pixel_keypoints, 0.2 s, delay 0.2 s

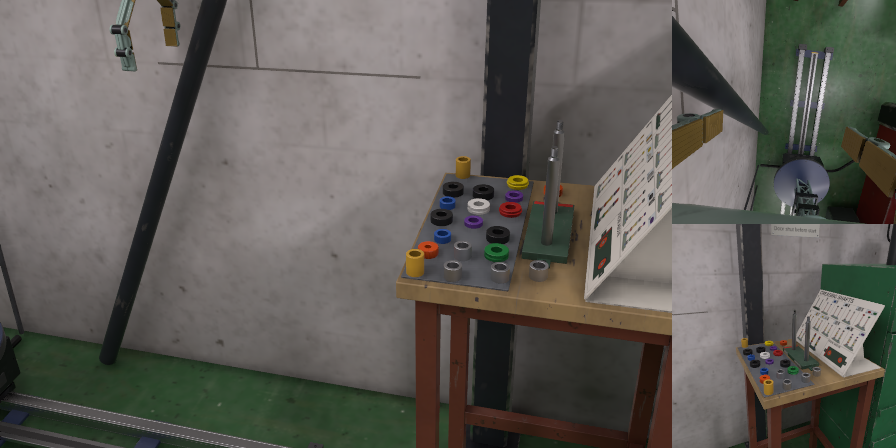R -425 -384 1868, 5 87 49, -34 47 -81, 176. Base. Camera 1653, -5 -87 -49

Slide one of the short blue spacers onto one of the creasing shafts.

R308174499339232501293273498 B500500411
